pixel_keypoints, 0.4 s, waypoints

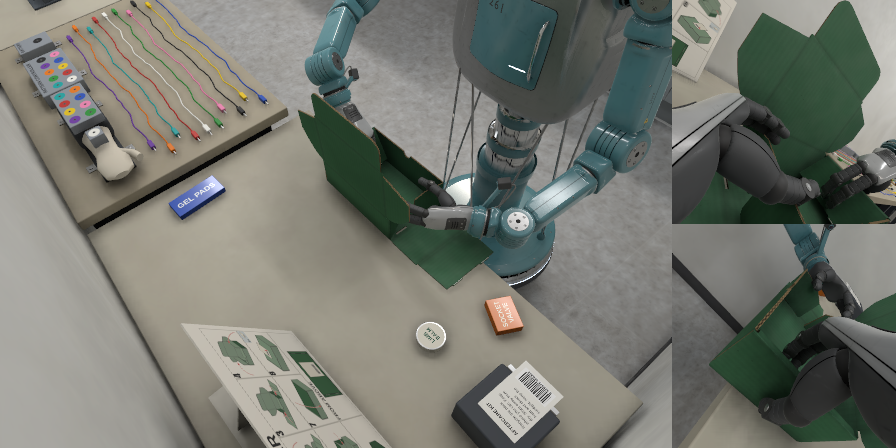R 53 -160 1175, 1 67 74, 61 58 -53, 47, tips 15 20 124, 21 82 125, 4 81 125. L 157 -68 1043, -60 -57 56, 80 -42 42, 62, tips 21 -10 125, 21 -86 125, 5 -88 125. Base. Camera 1700, -8 -58 -81

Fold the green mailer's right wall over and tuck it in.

R526345496512387500527410512t500505500i500494500m500496500 L613501506588440507557465505t494501500m499503500 B500500500
